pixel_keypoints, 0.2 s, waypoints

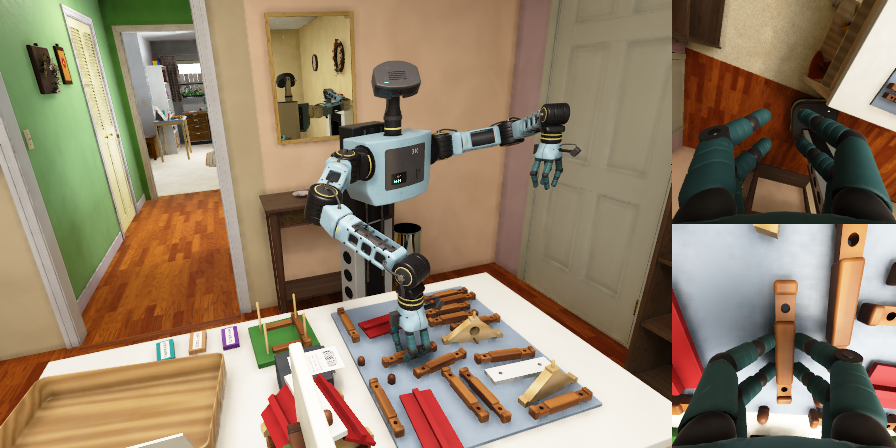R 180 311 963, 5 93 35, 38 31 -87, 13, tips 19 -13 130, 19 16 131, -19 15 131, -19 -14 130. L 692 -136 1300, 6 93 36, -80 25 -54, 27, tips 19 22 131, 19 -22 131, -19 -22 131, -19 22 131. Base. Camera 674, -5 -93 -36

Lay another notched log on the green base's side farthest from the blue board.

R567609494564669489568677500t500529482i500456465m500457466r500542468 L711383500704440502709435498t500500500i500500500m500500500r500500500 B500500500
